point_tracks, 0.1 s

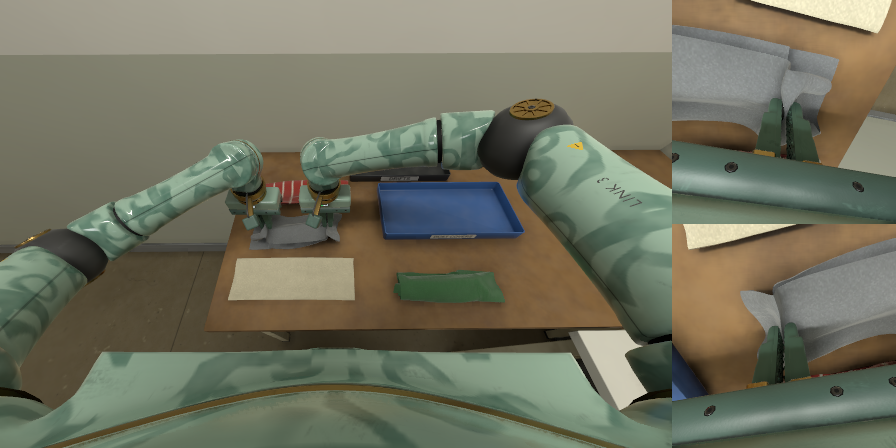R -22 -6 588, 2 53 85, -100 2 1, 4. L -184 -1 588, -1 53 84, -100 -1 -1, 7. Base. Head 0 58. Camera 546, 0 -53 -85
0: (323.8, 191.3, 0.486)
1: (331.0, 220.8, 0.588)
2: (321.9, 220.9, 0.588)
10: (251.0, 193.2, 0.487)
11: (259.7, 222.7, 0.588)
12: (270.1, 222.8, 0.588)
base: (0.000, 0.000, 0.000)
head: (0.002, 1.012)

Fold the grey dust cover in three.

0: (324.3, 193.1, 0.491)
1: (331.1, 222.1, 0.593)
2: (322.7, 222.2, 0.593)
10: (251.4, 195.0, 0.491)
11: (260.3, 224.0, 0.593)
12: (269.7, 224.1, 0.593)
head: (0.003, 1.012)
